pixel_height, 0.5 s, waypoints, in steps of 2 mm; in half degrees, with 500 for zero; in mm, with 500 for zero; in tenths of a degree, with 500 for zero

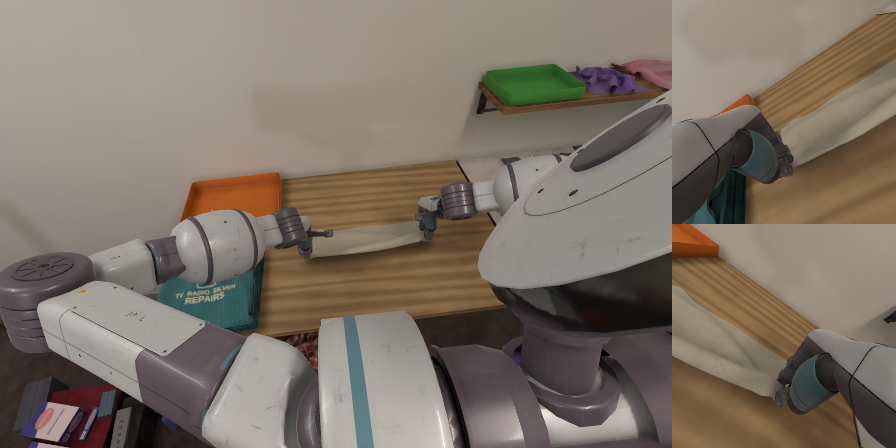R 233 805 757, 0 100 0, -11 0 99, 0, tips 21 45 153, 30 62 155, 6 59 152. L -143 800 692, 1 100 1, 10 1 -100, 0, tips 22 -49 154, 31 -65 156, 7 -59 153. Base. Camera 1660, -5 71 71, 100 6 0

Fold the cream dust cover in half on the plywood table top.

R427217454500500500500t505539482i498474487m501492495 L303236456499500501500t505459480i497530486m500508495 B500500500
